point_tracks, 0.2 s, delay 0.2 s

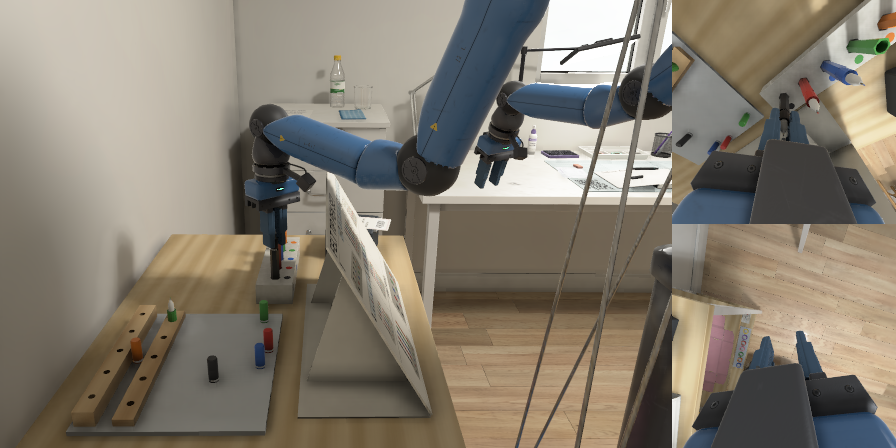R 375 -108 1405, -10 78 62, 90 -19 39, 34. L -121 29 1108, 0 94 34, 76 -22 61, 15. Base. Camera 1345, 1 -94 -35
0: (499.9, 137.1, 1.331)
1: (477.5, 181.2, 1.395)
2: (494.9, 177.6, 1.416)
10: (271.1, 178.8, 1.066)
11: (280.5, 236.0, 1.118)
12: (265.9, 240.2, 1.097)
base: (0.000, 0.000, 0.000)

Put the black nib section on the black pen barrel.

0: (499.8, 137.1, 1.331)
1: (477.4, 181.2, 1.395)
2: (494.8, 177.6, 1.416)
10: (271.6, 180.8, 1.066)
11: (278.3, 240.2, 1.107)
12: (268.4, 239.5, 1.110)
